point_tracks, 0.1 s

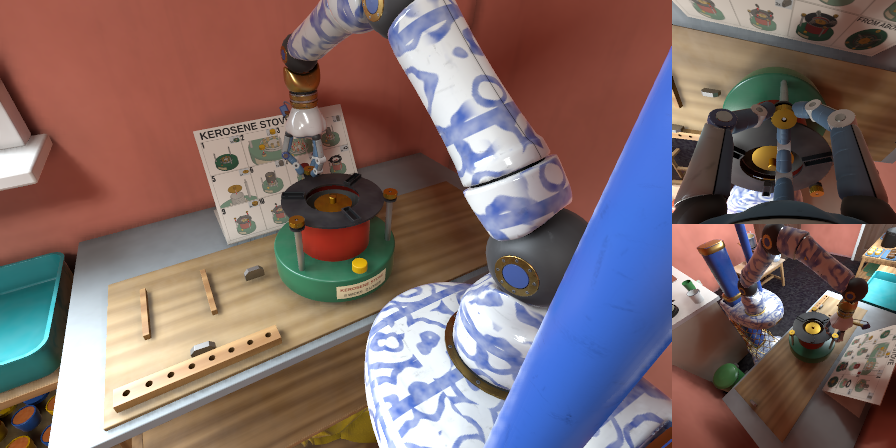R -63 -132 842, 3 81 58, 99 -10 8, 23, tips 0 -20 146, 17 9 146, -16 10 145. Base. Camera 1366, -3 -81 -58
0: (304.5, 117.5, 0.772)
1: (299.5, 168.2, 0.840)
2: (317.5, 166.7, 0.844)
3: (0.000, -0.020, 0.146)
4: (0.017, 0.009, 0.146)
5: (-0.016, 0.010, 0.145)
base: (0.000, 0.000, 0.000)

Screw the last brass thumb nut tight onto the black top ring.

0: (304.0, 117.3, 0.771)
1: (302.7, 166.4, 0.846)
2: (313.7, 168.3, 0.836)
3: (0.000, -0.021, 0.146)
4: (0.016, 0.009, 0.146)
5: (-0.016, 0.009, 0.145)
